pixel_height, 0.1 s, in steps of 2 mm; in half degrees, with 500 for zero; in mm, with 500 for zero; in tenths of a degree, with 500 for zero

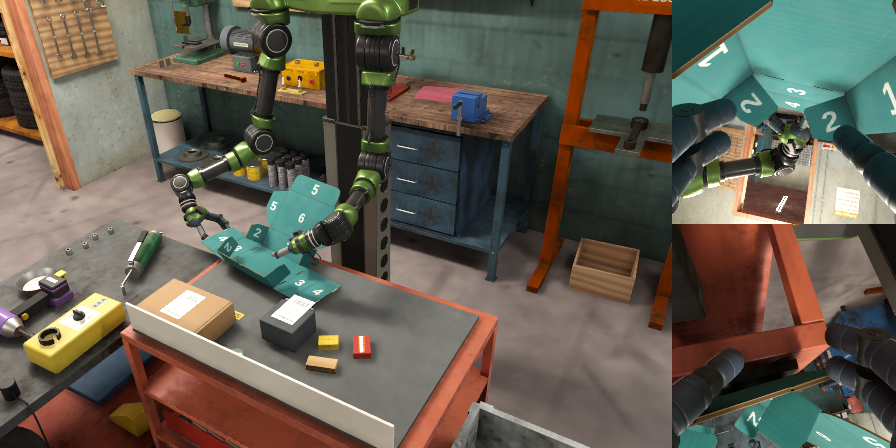R -477 1125 1818, 74 66 -14, 33 -18 93, 51, tips 0 -34 146, 12 34 146, -12 34 146. L -212 1029 1565, -58 54 61, -69 7 -72, 62, tips 0 40 145, 12 -38 147, -12 -41 147. Base. Camera 1968, -2 52 86, 100 4 0

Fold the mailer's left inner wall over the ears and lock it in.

R220234421500500500499t500500500i500500500m500500500 L277247467470516478496t500498500i500502500m500501500 B500500500
